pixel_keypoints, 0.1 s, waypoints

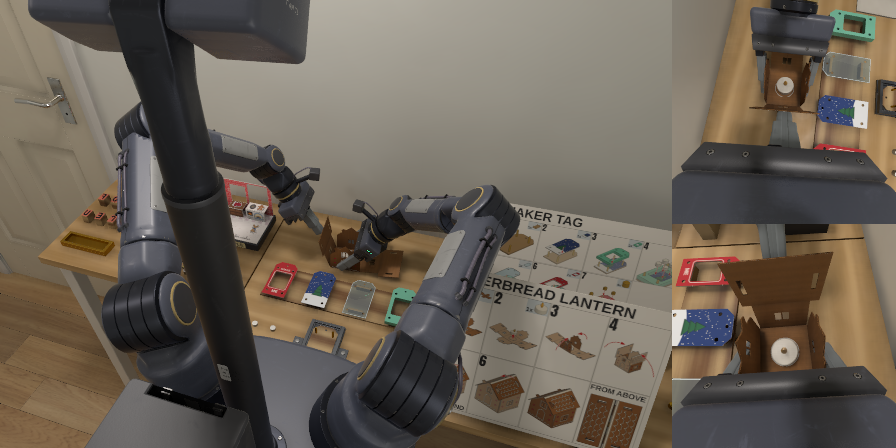R 26 78 1318, -63 46 63, 23 -67 71, 77. L -45 12 1279, 53 70 48, -22 66 -72, 0. Base. Camera 974, 0 -73 -68

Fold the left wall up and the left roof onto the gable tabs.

R539512499505561502512525498 L466457494491512495493503495 B500500500
